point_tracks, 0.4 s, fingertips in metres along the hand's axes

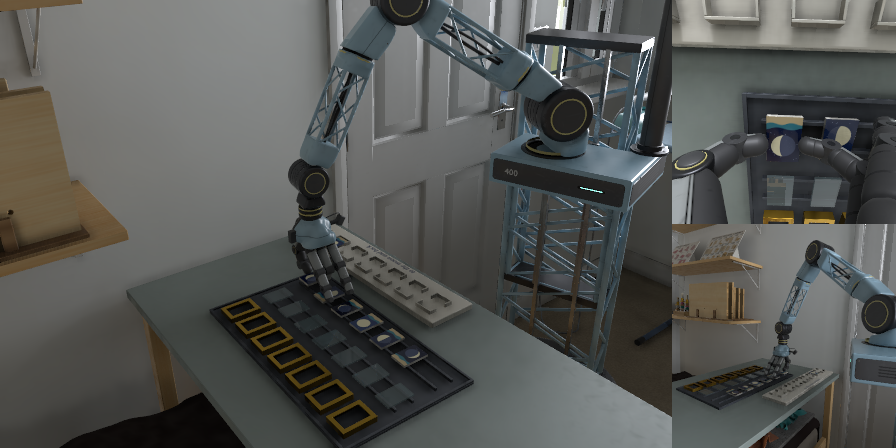R -57 138 1674, 3 90 43, 56 34 -75, 36, tips 0 -31 158, 30 117 164, 0 28 160, -30 117 164. Base. Camera 882, -3 -90 -43
0: (310.9, 234.8, 1.622)
1: (307.6, 271.6, 1.695)
2: (319.0, 280.2, 1.653)
3 thumb: (0.000, -0.031, 0.158)
4 index: (0.030, 0.117, 0.164)
5 middle: (0.000, 0.028, 0.160)
6 ring: (-0.030, 0.117, 0.164)
base: (0.000, 0.000, 0.000)

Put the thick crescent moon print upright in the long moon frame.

0: (340.9, 216.2, 1.608)
1: (336.6, 255.7, 1.675)
2: (348.3, 262.6, 1.635)
3 thumb: (0.000, -0.029, 0.158)
4 index: (0.030, 0.115, 0.164)
5 middle: (0.000, 0.026, 0.159)
6 ring: (-0.030, 0.115, 0.164)
